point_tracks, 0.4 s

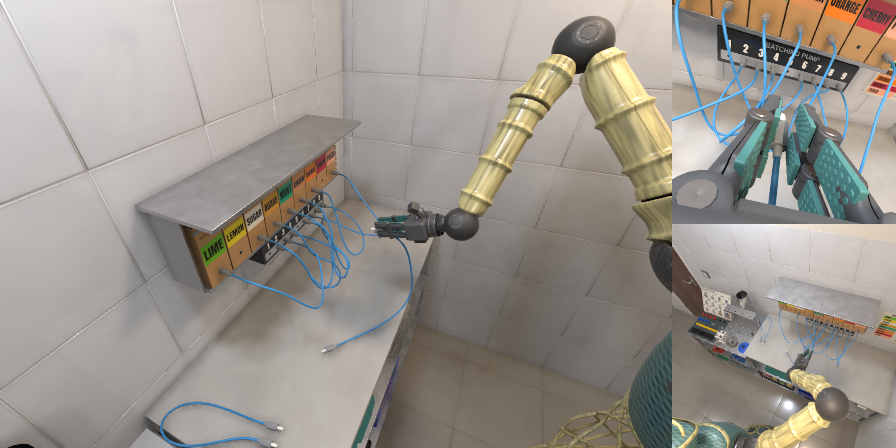R 146 10 964, -77 4 63, 53 -50 68, 16. Base. Camera 919, -2 -82 -57
0: (419.8, 224.7, 0.888)
1: (380.2, 229.2, 0.952)
2: (385.2, 223.1, 0.976)
base: (0.000, 0.000, 0.000)

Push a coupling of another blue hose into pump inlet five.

0: (416.4, 221.8, 0.910)
1: (378.7, 225.2, 0.977)
2: (381.4, 222.0, 0.991)
